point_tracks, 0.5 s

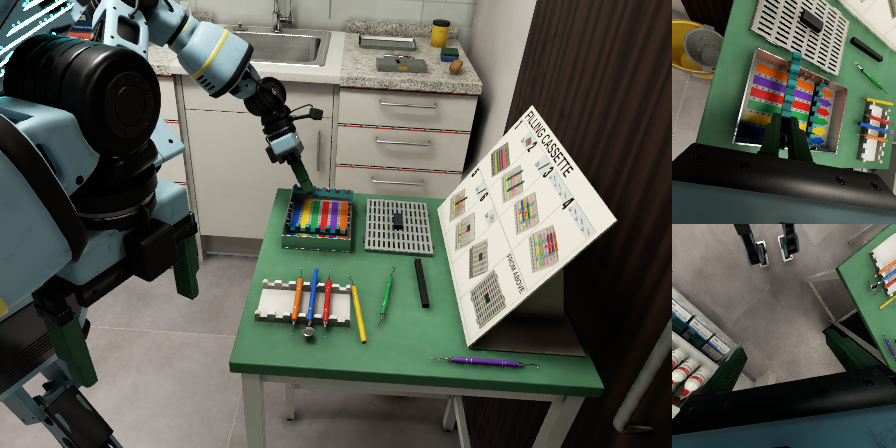R -173 88 454, -5 83 56, 48 -47 74, 110. L -63 -81 1121, 41 88 24, -2 27 -96, 11. Base. Camera 629, 5 -83 -56
0: (111.8, 207.6, 0.387)
1: (75.9, 373.1, 0.406)
2: (189.1, 281.2, 0.502)
10: (282.2, 135.0, 1.092)
11: (305.7, 187.2, 1.106)
12: (306.7, 184.3, 1.136)
base: (0.000, 0.000, 0.000)

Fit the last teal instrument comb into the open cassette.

0: (111.8, 207.5, 0.387)
1: (75.9, 373.0, 0.406)
2: (189.1, 281.2, 0.502)
10: (279.2, 139.4, 1.098)
11: (302.9, 190.6, 1.117)
12: (303.6, 188.7, 1.136)
